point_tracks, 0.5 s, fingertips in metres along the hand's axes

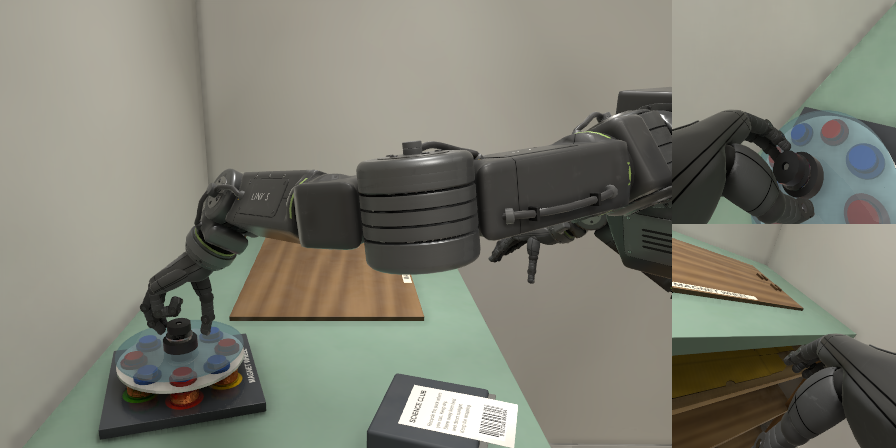R 373 93 1187, -35 91 23, -58 -40 71, 81, tips 13 -10 103, 18 89 104, 3 90 105, -11 90 102, -24 88 86. L -207 137 759, 1 96 27, 98 4 -17, 49, tips 13 -9 105, 20 -72 105, 5 -68 105, -8 -34 56, -18 -33 50. Base. Camera 430, -1 -96 -27
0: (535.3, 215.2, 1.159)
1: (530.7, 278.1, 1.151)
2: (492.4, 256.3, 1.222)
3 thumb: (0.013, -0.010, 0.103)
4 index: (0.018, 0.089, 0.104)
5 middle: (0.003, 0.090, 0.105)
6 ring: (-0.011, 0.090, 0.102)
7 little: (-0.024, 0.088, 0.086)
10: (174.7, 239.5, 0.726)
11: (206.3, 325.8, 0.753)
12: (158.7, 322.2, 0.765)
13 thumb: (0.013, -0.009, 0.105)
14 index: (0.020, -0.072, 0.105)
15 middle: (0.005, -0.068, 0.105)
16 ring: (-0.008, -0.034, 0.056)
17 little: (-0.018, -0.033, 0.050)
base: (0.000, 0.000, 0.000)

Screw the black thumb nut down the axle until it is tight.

0: (535.4, 215.2, 1.159)
1: (530.7, 278.1, 1.151)
2: (492.5, 256.3, 1.222)
10: (170.6, 239.8, 0.727)
11: (199.5, 322.4, 0.764)
12: (156.6, 326.0, 0.754)
13 thumb: (0.013, -0.012, 0.105)
14 index: (0.020, -0.066, 0.105)
15 middle: (0.006, -0.066, 0.105)
16 ring: (-0.008, -0.033, 0.056)
17 little: (-0.018, -0.033, 0.051)
